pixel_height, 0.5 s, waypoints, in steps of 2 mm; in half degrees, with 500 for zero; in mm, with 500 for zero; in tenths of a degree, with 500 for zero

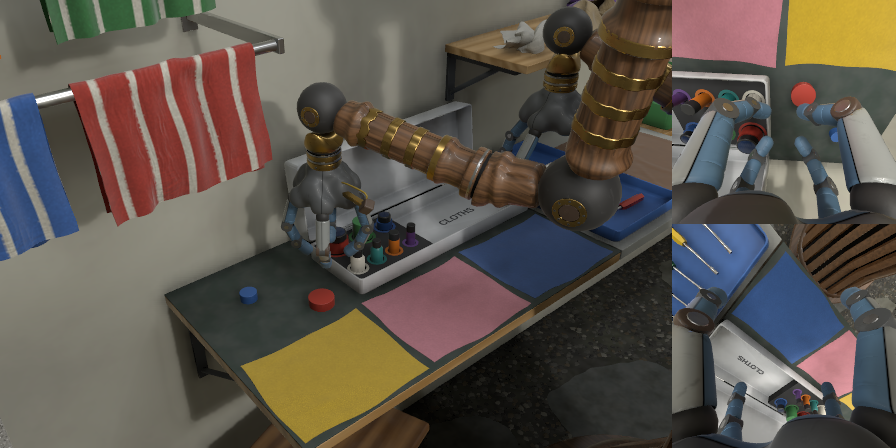R 390 590 1128, 0 100 0, -80 0 -60, 195, tips 0 -110 179, 109 0 179, 0 109 179, -109 0 179. L -44 656 1004, -2 100 7, -9 7 -99, 57, tips 0 38 178, 38 0 178, 0 -38 179, -38 0 179. Base. Camera 1541, -2 52 86, 100 5 0

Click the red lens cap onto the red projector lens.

R546175475500500500500 L319275423500503502499t500500500i500500500m500500500r500500500 B500500500
